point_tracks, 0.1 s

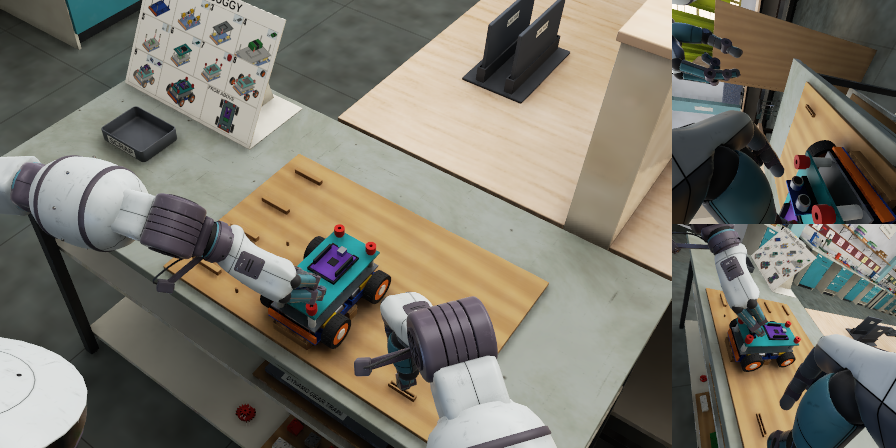R 92 199 1075, 0 69 72, -13 -72 68, 15, tips 21 33 153, 23 83 155, 9 54 93. L -62 96 1282, 45 11 88, -79 -41 46, 38, tips 22 -18 153, 21 -98 155, 9 -54 92. Base. Camera 1905, 0 -69 -72
0: (404.9, 312.0, 0.988)
1: (401.9, 373.4, 1.063)
2: (397.2, 352.7, 1.087)
3: (0.021, 0.033, 0.153)
4: (0.023, 0.083, 0.155)
5: (0.009, 0.054, 0.093)
10: (260.5, 275.8, 1.176)
11: (285.8, 272.0, 1.296)
12: (311.8, 287.1, 1.269)
13: (0.022, -0.018, 0.153)
14: (0.021, -0.098, 0.155)
15: (0.009, -0.054, 0.092)
base: (0.000, 0.000, 0.000)

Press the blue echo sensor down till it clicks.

0: (405.0, 311.9, 0.988)
1: (402.0, 373.5, 1.063)
2: (397.3, 352.5, 1.087)
3: (0.021, 0.032, 0.153)
10: (261.6, 261.9, 1.160)
11: (284.3, 263.1, 1.280)
12: (311.0, 277.8, 1.255)
14: (0.021, -0.098, 0.154)
15: (0.009, -0.054, 0.093)
